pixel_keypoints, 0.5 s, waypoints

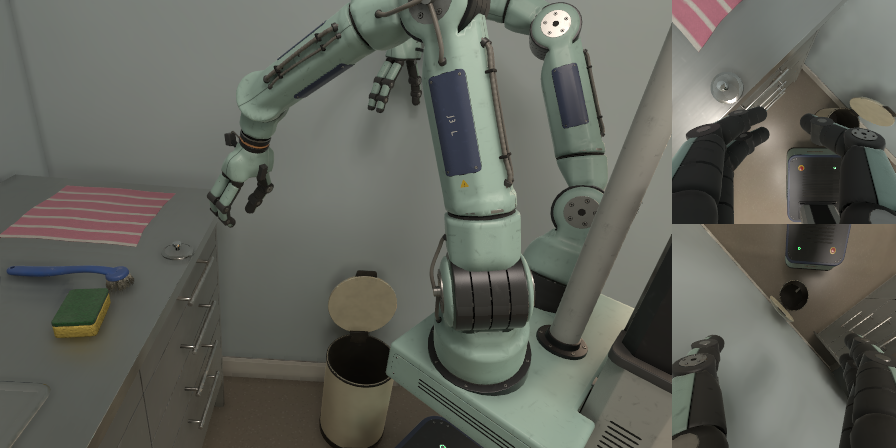R 171 -343 1218, -9 89 45, -70 27 -66, 152, tips 0 -92 177, 15 90 178, -15 90 178. L -216 -30 970, -30 71 63, 65 -33 68, 42, tips 0 33 176, 15 -32 178, -15 -31 178. Camera 1442, 9 -89 -46

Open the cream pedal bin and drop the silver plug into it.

R567248500 L363426470368488468337496461t500500500i500499500m500500500
